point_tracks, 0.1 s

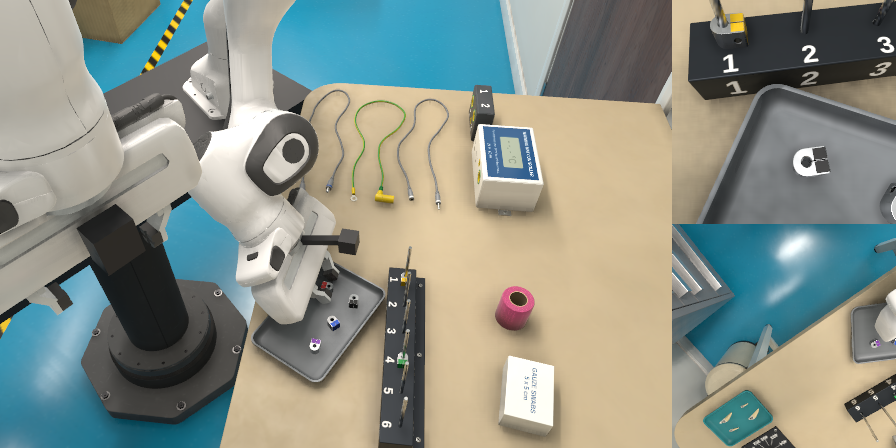R -194 33 478, 0 66 75, 67 -55 49, 80. L -14 90 859, 59 64 49, -25 72 -64, 28. Camera 725, 0 -66 -75
0: (53.3, 154.7, 0.388)
1: (51.6, 298.1, 0.454)
2: (155.0, 228.6, 0.503)
10: (274.9, 232.7, 0.801)
11: (321.6, 295.4, 0.844)
12: (330.0, 270.1, 0.875)

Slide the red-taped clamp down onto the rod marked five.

0: (53.1, 154.8, 0.388)
1: (51.5, 298.2, 0.454)
2: (154.9, 228.6, 0.503)
10: (274.9, 232.6, 0.801)
11: (324.1, 287.9, 0.853)
12: (327.7, 277.2, 0.866)
